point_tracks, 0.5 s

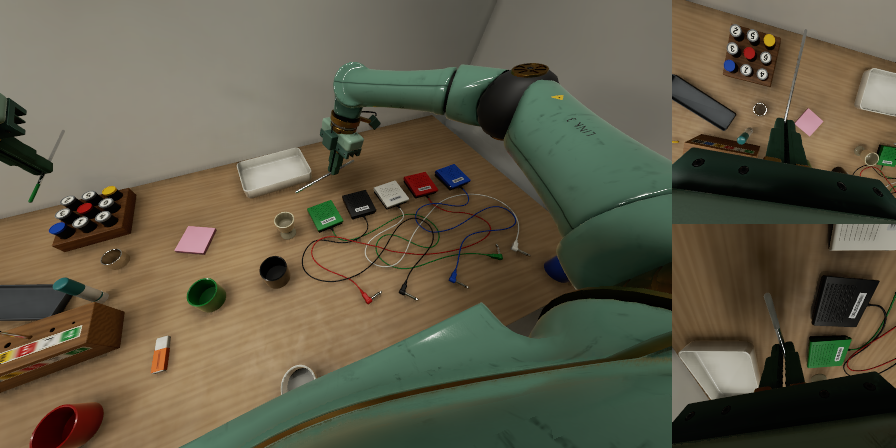R -6 -154 625, -20 62 76, 59 69 -41, 6. L -482 -95 361, -11 36 93, 92 -31 23, 2. Base. Camera 1311, 0 -57 -82
0: (342.3, 127.0, 0.534)
1: (330.1, 165.0, 0.630)
2: (335.5, 170.4, 0.620)
10: (-85.1, 99.0, 0.250)
11: (44.4, 162.4, 0.364)
12: (27.3, 166.0, 0.359)
base: (0.000, 0.000, 0.000)

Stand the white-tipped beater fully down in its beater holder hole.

0: (341.0, 93.3, 0.450)
1: (329.8, 142.8, 0.549)
2: (336.8, 146.4, 0.544)
10: (-91.4, 96.6, 0.246)
11: (40.6, 161.9, 0.360)
12: (25.2, 165.1, 0.355)
